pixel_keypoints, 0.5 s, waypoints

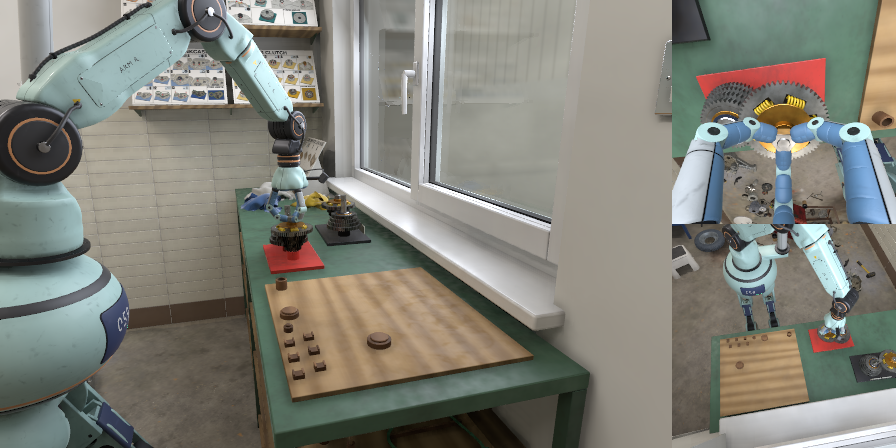R -120 -7 1155, 2 97 26, -39 25 -89, 16, tips 0 -17 132, 14 8 132, -14 7 132. Base. Camera 403, -2 -97 -26

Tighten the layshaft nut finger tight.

R453428500456490504454497495t500497500i503501500m498501500 B500500500
